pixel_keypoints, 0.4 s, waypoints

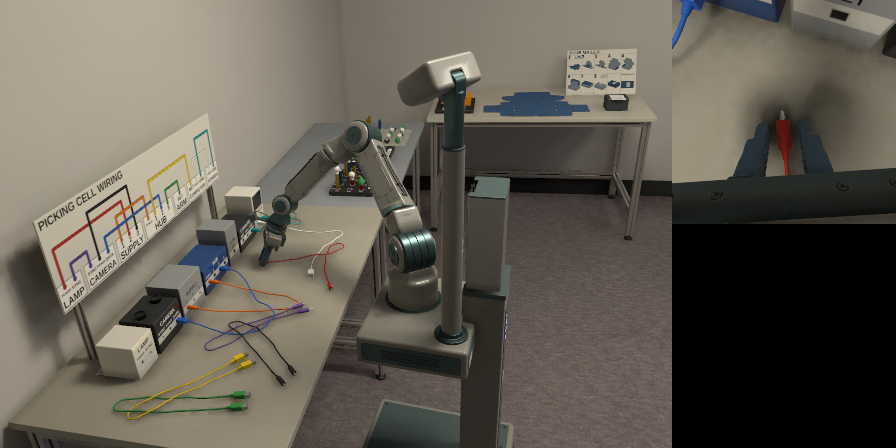R -253 126 1993, -38 86 35, -15 -43 89, 28. Base. Camera 980, -8 -90 -44

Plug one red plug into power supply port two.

R439510500428556507427552494 B500500500
